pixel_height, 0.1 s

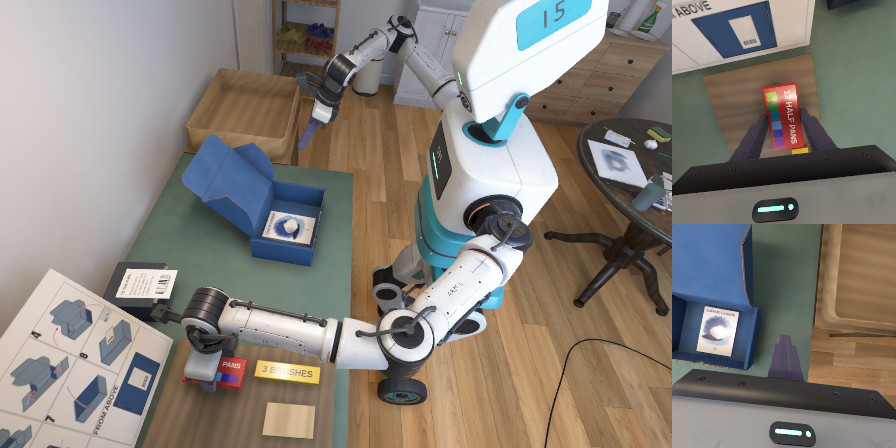R -27 655 900, -34 94 3, 9 0 100, 0. L -164 776 267, -9 100 1, 10 -1 100, 59. Base. Camera 826, 8 74 66, 99 -11 0

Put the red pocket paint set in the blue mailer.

R302143172500500500500 L215353102500500500492
